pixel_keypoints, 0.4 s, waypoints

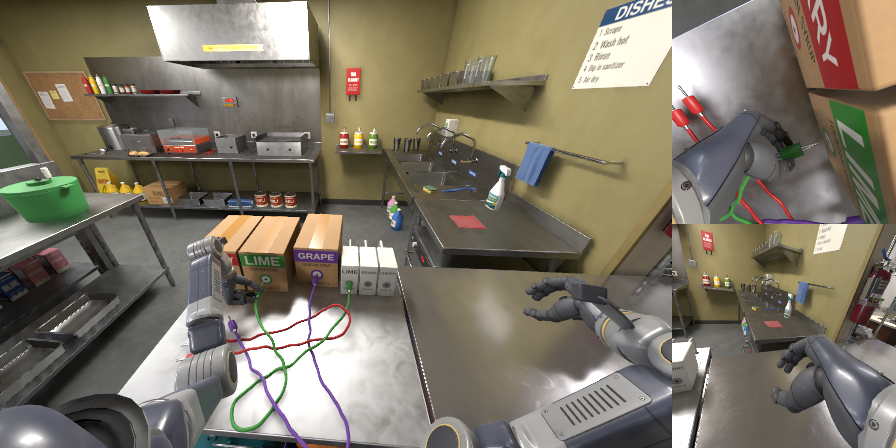R 406 161 460, -20 42 88, 64 -63 44, 30, tips 15 24 124, 23 69 126, 6 69 125, -10 40 66, -21 39 60. L -267 233 758, 76 41 50, 60 -74 -30, 13, tips 14 -34 124, 24 -62 126, 6 -62 125, -10 -43 56, -22 -42 50. Base. Camera 639, 0 -87 -49

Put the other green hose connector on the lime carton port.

R769603500692628503698603497t500500500i501500500m500500500l500500500 L387580523423593519420599514t503477491i497515495m500509496r500500500l500500500
